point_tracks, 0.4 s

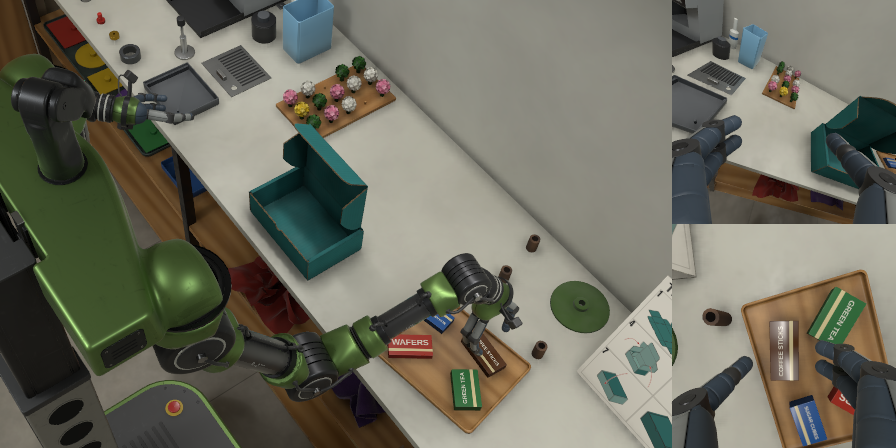R 323 234 1805, 9 73 68, -82 45 -37, 68, tips 0 -43 145, 12 42 147, -12 42 146. L -366 -257 1945, 72 -9 68, 66 37 -65, 92, tips 0 55 145, 12 -54 147, -12 -54 146. Base. Camera 1679, 5 -58 -81
0: (491.5, 296.8, 1.723)
1: (505.2, 325.0, 1.821)
2: (473.6, 345.7, 1.789)
3: (0.000, -0.043, 0.145)
4: (0.012, 0.042, 0.147)
5: (-0.012, 0.042, 0.146)
10: (124.7, 109.2, 1.862)
11: (185.9, 116.0, 1.908)
12: (158.9, 102.1, 1.981)
13: (0.000, 0.055, 0.145)
14: (0.012, -0.054, 0.147)
15: (-0.012, -0.054, 0.146)
base: (0.000, 0.000, 0.000)

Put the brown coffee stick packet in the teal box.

0: (485.9, 311.9, 1.772)
1: (497.0, 340.1, 1.867)
2: (471.2, 357.4, 1.840)
3: (0.000, -0.035, 0.145)
4: (0.012, 0.034, 0.147)
5: (-0.012, 0.034, 0.146)
10: (124.7, 109.2, 1.862)
11: (186.0, 116.0, 1.908)
12: (158.9, 102.1, 1.981)
